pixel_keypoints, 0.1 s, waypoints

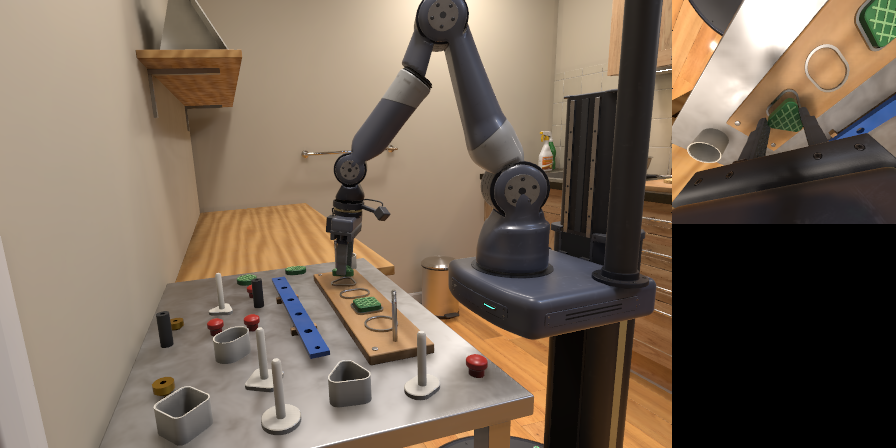R 19 96 945, -6 97 23, -26 21 -94, 45. Base. Camera 342, -6 -98 -20

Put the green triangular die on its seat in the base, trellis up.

R512492502511561497505572506 B500500500
